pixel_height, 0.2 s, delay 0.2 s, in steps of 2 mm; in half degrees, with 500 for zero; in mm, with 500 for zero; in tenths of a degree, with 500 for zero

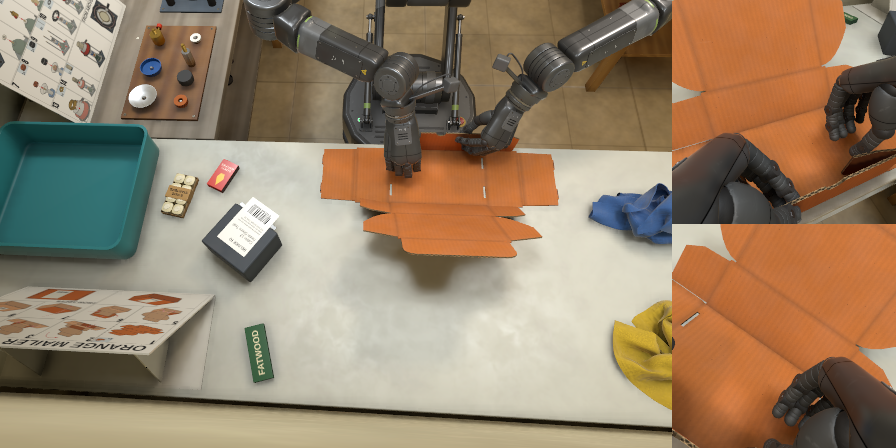R 135 903 526, 16 96 22, 4 22 -97, 20, tips 16 30 124, 21 64 125, 4 64 125, -12 64 122, -28 67 109. L 249 886 566, -54 80 28, 15 -24 96, 0, tips 16 -39 124, 21 -51 125, 5 -52 125, -12 -52 121, -28 -51 108. Base. Camera 1709, -4 93 38, 100 4 0

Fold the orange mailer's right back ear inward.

R369169404476503476501t500499500i500499500r500501500l500500500 L462138410501500499500t505461478i498520490m500509496r501506497l500500500 B500500500
